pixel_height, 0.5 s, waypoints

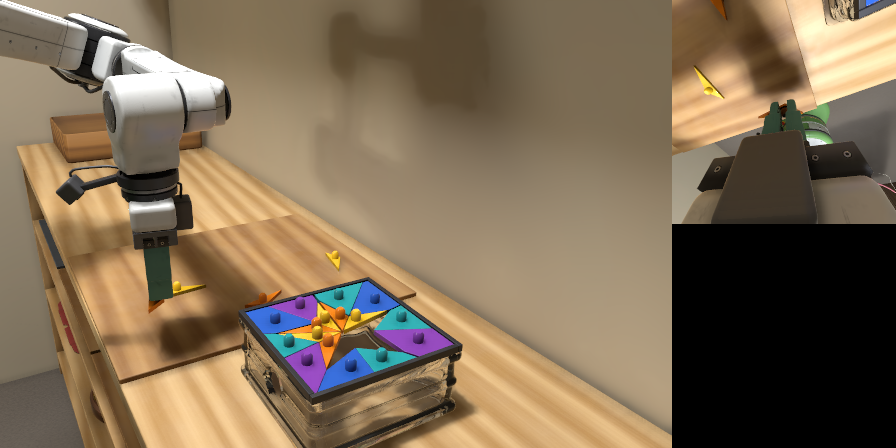R -216 347 658, 0 100 0, 33 0 -94, 10. Base. Camera 440, 1 37 93, 100 -2 0

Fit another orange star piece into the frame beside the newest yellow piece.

R248257152500560501490 B500500500
